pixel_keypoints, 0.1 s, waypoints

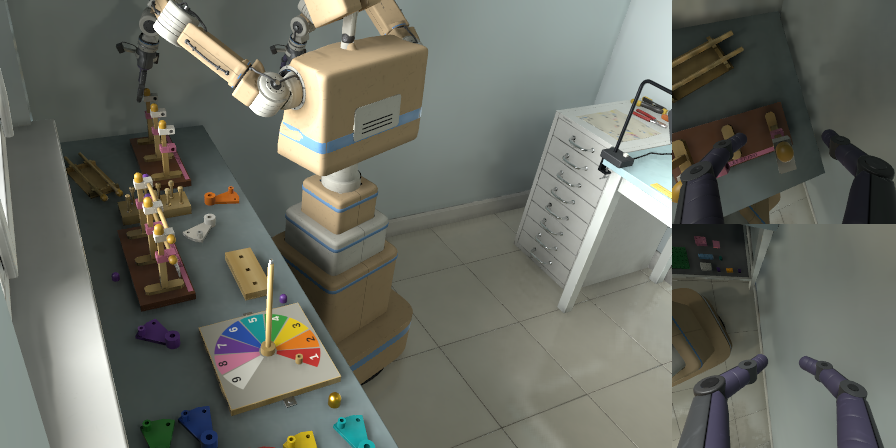R -182 -512 2176, -33 57 75, -26 -82 51, 35, tips 0 -27 146, 0 25 146. L -613 -426 1935, -35 68 65, -16 -72 67, 87, tips 0 52 146, 0 -51 147. Base. Camera 1051, 9 -81 -58

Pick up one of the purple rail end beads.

R457243500450288501446276499t500500500i500500500 L304255499297286500303321504t500501500i500498500 B499499500
